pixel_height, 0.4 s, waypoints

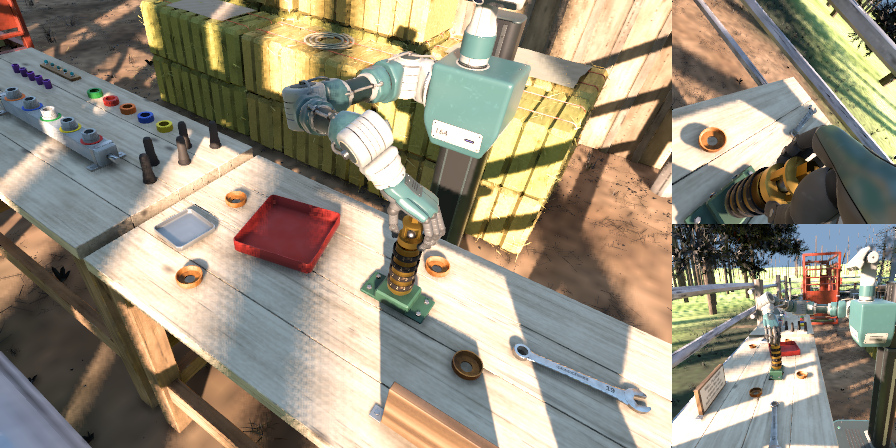R 171 546 617, 0 100 -1, 97 0 -23, 40, tips 14 20 124, 22 75 125, 4 76 126, -12 69 122, -28 70 110. Base. Camera 731, 3 65 76, 100 -5 0

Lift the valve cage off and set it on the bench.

R409233184500482500485t502520495i498488497m500491498r500501500l500500500 B500500500
